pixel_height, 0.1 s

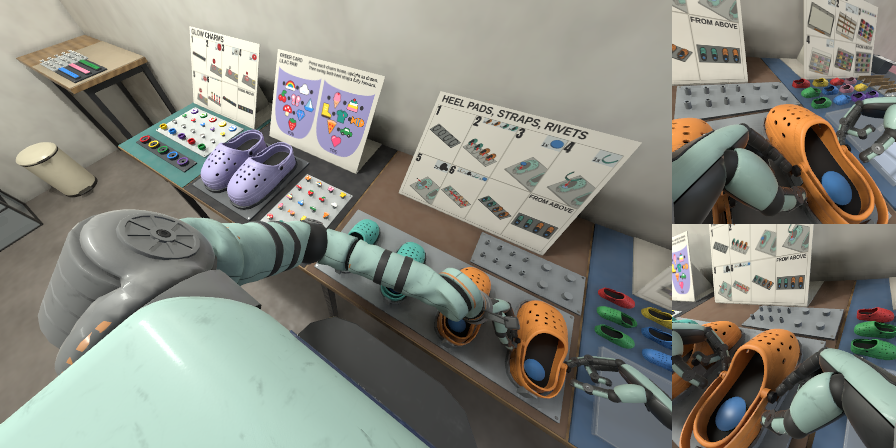R 428 551 13, -79 60 17, 40 29 87, 12, tips 13 22 105, 13 56 105, 6 37 60. L 337 553 75, 44 59 -68, -67 -29 -68, 12, tips 12 -22 104, 13 -56 105, 5 -37 60. Base. Camera 594, -4 83 56, 100 5 0

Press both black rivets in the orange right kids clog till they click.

R578379045500500500500t500500500i500500500m500500501 L508339045500500500499t500500500i500500500m500500501
